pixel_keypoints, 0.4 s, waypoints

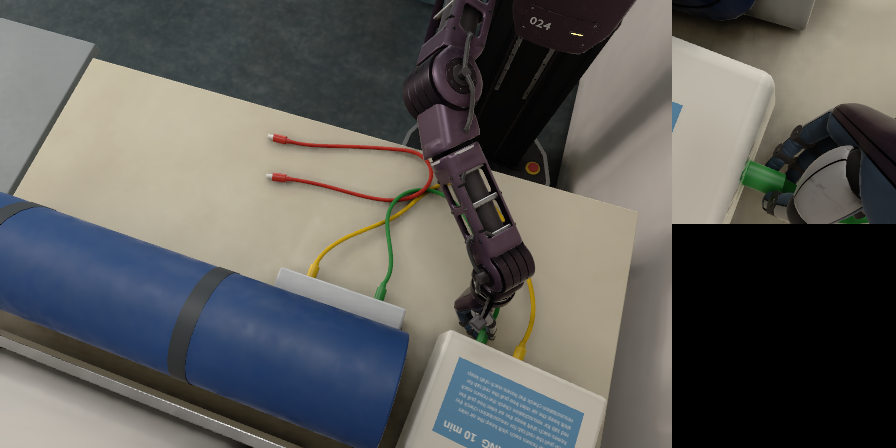R 257 189 808, 46 78 42, -53 -14 84, 10, tips 11 30 104, 21 53 106, 4 50 105, -8 36 47, -18 35 42. Base. Camera 898, -5 -31 -95

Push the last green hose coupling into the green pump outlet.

R630593483652670502642663490t505524489i498486495m500487494r500499500l500500500 B500500500
